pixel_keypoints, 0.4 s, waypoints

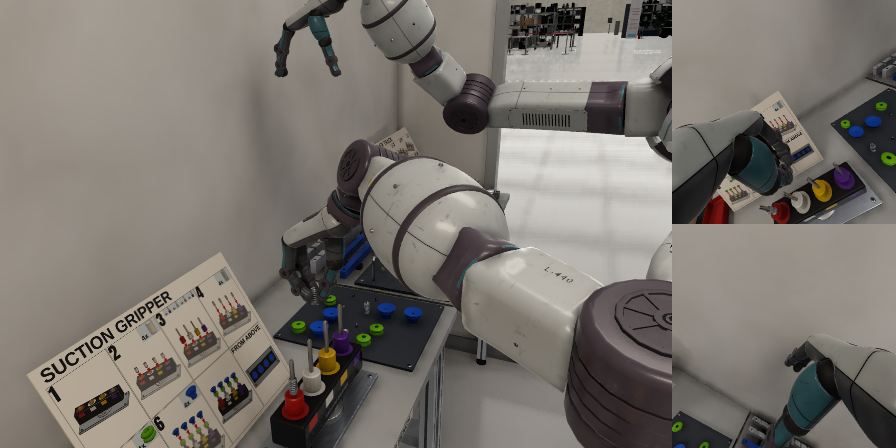R -67 -359 1175, 4 93 36, -91 -12 40, 119, tips 21 -14 152, 30 130 154, 6 130 155. L -33 113 876, 4 93 36, 91 11 -40, 3, tips 22 -48 153, 34 -72 154, 9 -70 154. Base. Camera 670, -4 -93 -36

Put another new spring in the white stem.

R468186501498269501445269501 L467539465477638467467635465t501493497i499505498m500503499 B500500500
